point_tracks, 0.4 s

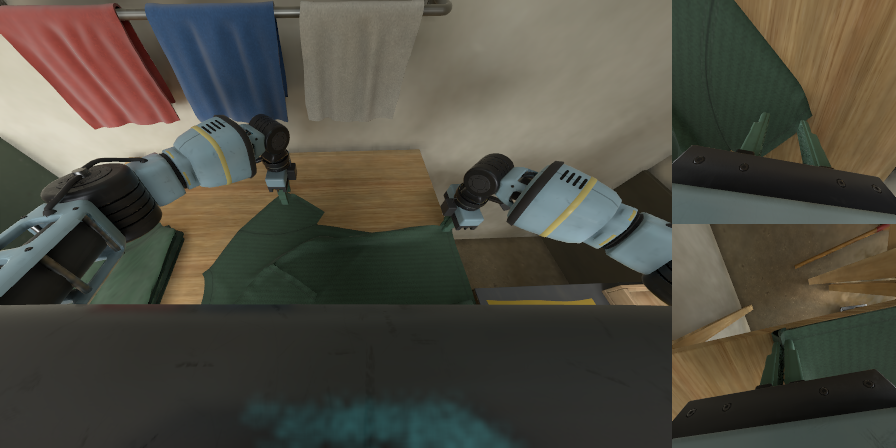R 317 6 645, 0 52 86, 3 85 -52, 4. L -153 -90 684, 0 54 84, 0 -84 54, 40. Base. Head 0 57. Camera 1351, 0 -54 -84
0: (465.9, 199.9, 0.543)
1: (443.9, 221.6, 0.651)
2: (446.3, 228.8, 0.639)
10: (276.4, 163.3, 0.583)
11: (286.1, 186.1, 0.700)
12: (283.6, 201.2, 0.668)
base: (0.000, 0.000, 0.000)
head: (0.001, 1.001)

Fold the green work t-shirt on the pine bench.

0: (464.2, 199.1, 0.548)
1: (443.3, 221.9, 0.655)
2: (445.7, 228.7, 0.643)
10: (276.9, 163.7, 0.588)
11: (286.5, 186.0, 0.706)
12: (284.1, 201.1, 0.673)
